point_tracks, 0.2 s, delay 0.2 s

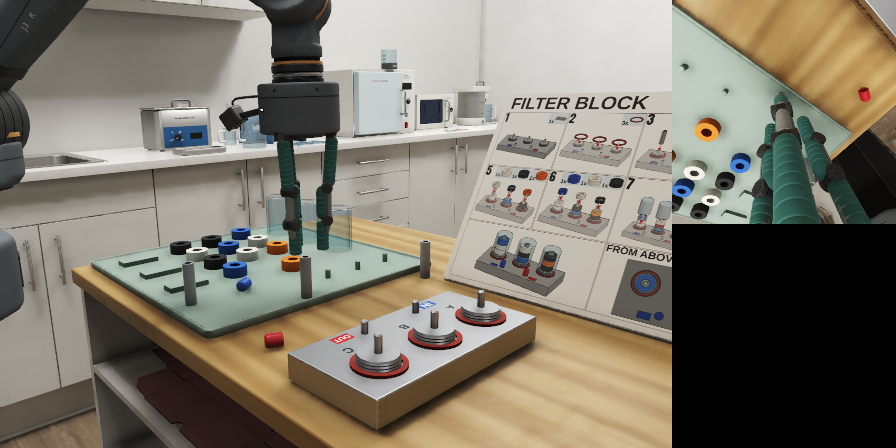R -40 21 731, 3 98 22, 52 17 -84, 30. Base. Camera 267, -2 -98 -22
0: (299.9, 146.3, 0.704)
1: (295.2, 235.3, 0.752)
2: (313.3, 242.9, 0.710)
base: (0.000, 0.000, 0.000)

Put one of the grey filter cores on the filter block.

0: (300.3, 172.9, 0.712)
1: (295.8, 259.5, 0.759)
2: (313.7, 268.3, 0.717)
